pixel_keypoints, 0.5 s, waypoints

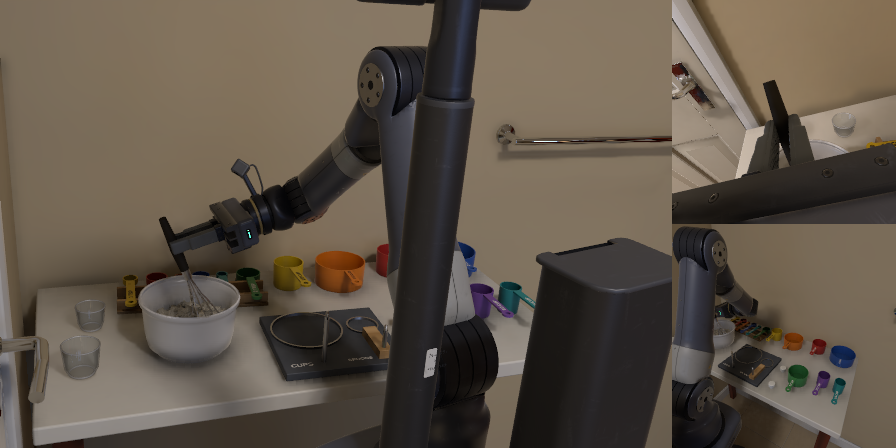R -255 32 1191, -90 33 -27, -38 -35 86, 13. Base. Camera 1491, 7 -94 -35

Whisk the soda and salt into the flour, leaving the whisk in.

R355492469304576498303569488 B500500500
